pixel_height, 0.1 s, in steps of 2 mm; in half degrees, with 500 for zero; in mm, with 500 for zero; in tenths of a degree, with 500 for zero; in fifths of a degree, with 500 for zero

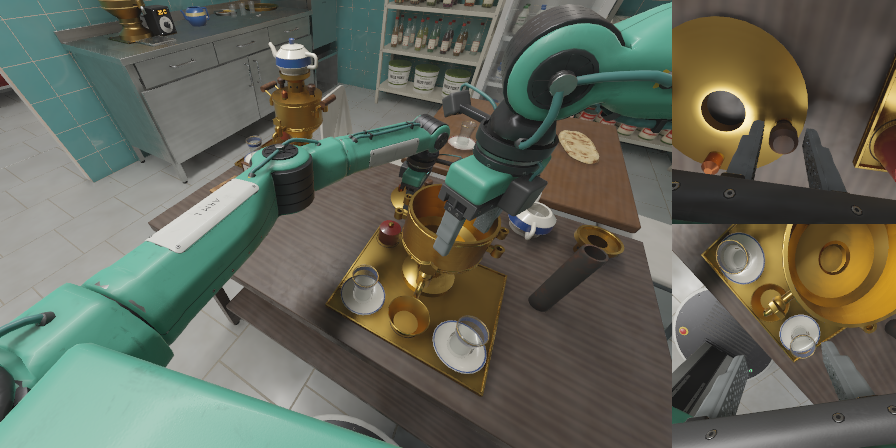R 176 276 247, -1 100 1, 86 0 51, 70. L 213 513 584, -1 100 0, -53 0 -85, 37. Base. Head 15 46. Camera 1277, 0 72 69, 100 0 0

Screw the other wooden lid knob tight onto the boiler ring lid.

R463233500500500500500 L409200382501445500500 B500500500
